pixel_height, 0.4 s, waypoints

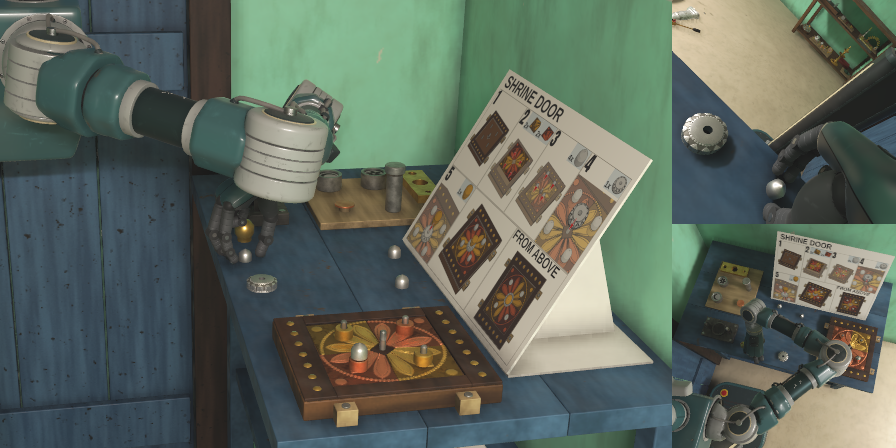R -110 638 1491, 0 100 0, -91 0 -41, 28, tips 15 25 124, 23 68 126, 6 69 125, -10 40 66, -21 39 60. Base. Camera 653, 1 37 93, 100 -3 0

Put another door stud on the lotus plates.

R245250014500500500491t500505500i500494500m500495500r500500500l500500500 B500500500
